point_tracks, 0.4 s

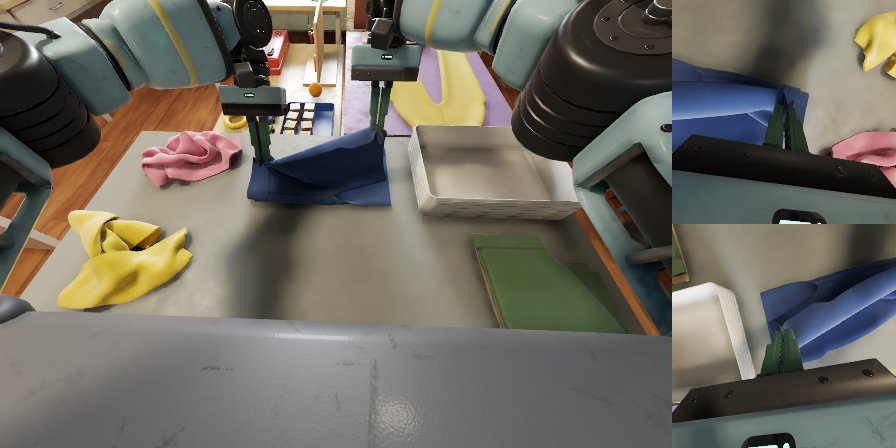R 81 -199 443, -1 78 63, -100 -3 2, 4. L -154 -147 470, -1 87 49, -100 -2 2, 5. Base. Camera 426, 0 -51 -86
0: (385.2, 44.9, 0.368)
1: (382.0, 122.5, 0.443)
2: (370.0, 122.3, 0.443)
10: (252.0, 85.9, 0.412)
11: (255.9, 152.8, 0.470)
12: (267.7, 153.0, 0.470)
base: (0.000, 0.000, 0.000)

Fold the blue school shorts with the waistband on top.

0: (385.0, 45.1, 0.371)
1: (380.8, 121.7, 0.449)
2: (370.8, 121.5, 0.449)
10: (252.7, 86.4, 0.415)
11: (257.9, 152.6, 0.475)
12: (267.3, 152.7, 0.475)
